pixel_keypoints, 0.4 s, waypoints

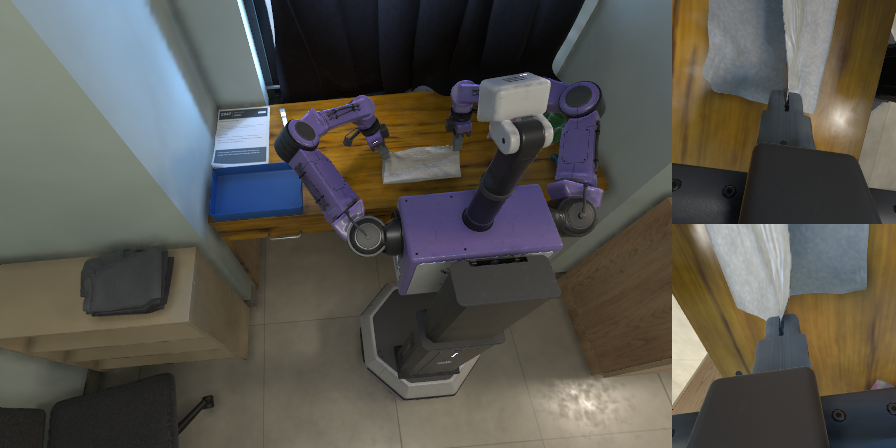R 426 -274 1361, 13 64 76, -7 -76 65, 2. L 174 -243 1354, 47 54 69, 7 76 -64, 2. Base. Camera 1179, -4 -47 -88

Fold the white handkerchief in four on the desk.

R617337548615383540614380536 L532354548547395540546392536 B500500500
